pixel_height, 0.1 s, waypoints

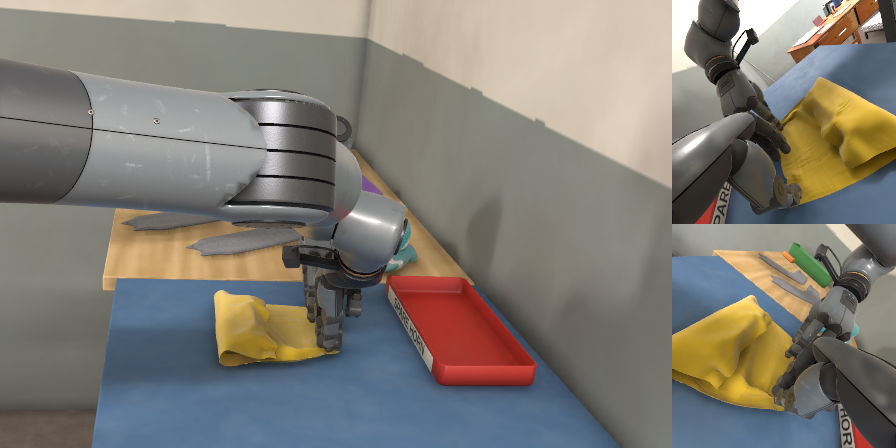R 36 475 1000, 0 100 2, -15 -2 99, 0, tips 16 42 123, 24 48 124, 6 42 122, -14 43 56. L 17 474 1100, 2 99 -15, -21 15 97, 42, tips 17 -19 123, 26 -77 124, 6 -77 125, -13 -40 67. Camera 494, 3 30 95, 100 -10 0

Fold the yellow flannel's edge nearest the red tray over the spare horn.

R327336019499501500500t505532483i498481491m500490493r500500500 L314305016506500501503t500503501i500500500m500500500r500500499
